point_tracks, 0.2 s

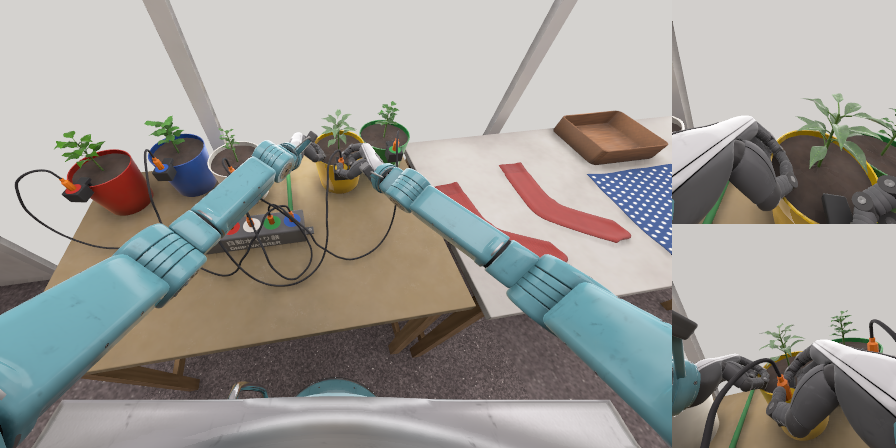R 6 -153 655, -80 5 59, 25 -87 42, 2, tips 21 35 106, 19 59 108, 6 45 62. L -39 -200 720, 68 9 73, 46 73 -51, 0, tips 19 -40 106, 20 -50 107, 6 -46 63. Base. Head 0 54. Camera 593, 0 -59 -81
0: (379.4, 153.5, 0.584)
1: (336.2, 166.8, 0.651)
2: (338.3, 160.3, 0.660)
3: (0.021, 0.035, 0.106)
4: (0.019, 0.059, 0.108)
5: (0.006, 0.045, 0.062)
10: (286.7, 138.8, 0.633)
11: (322.9, 154.7, 0.715)
12: (319.8, 150.6, 0.726)
13: (0.019, -0.040, 0.106)
14: (0.020, -0.050, 0.107)
15: (0.006, -0.046, 0.063)
base: (0.000, 0.000, 0.000)
head: (0.000, 0.941)

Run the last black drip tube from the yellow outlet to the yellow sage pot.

0: (378.6, 156.7, 0.590)
1: (336.1, 169.8, 0.657)
2: (338.0, 163.9, 0.666)
3: (0.020, 0.053, 0.095)
4: (0.022, 0.040, 0.096)
5: (0.006, 0.046, 0.062)
10: (286.6, 141.7, 0.639)
11: (322.5, 157.3, 0.721)
12: (319.5, 153.3, 0.731)
13: (0.020, -0.056, 0.096)
14: (0.023, -0.037, 0.098)
15: (0.006, -0.045, 0.062)
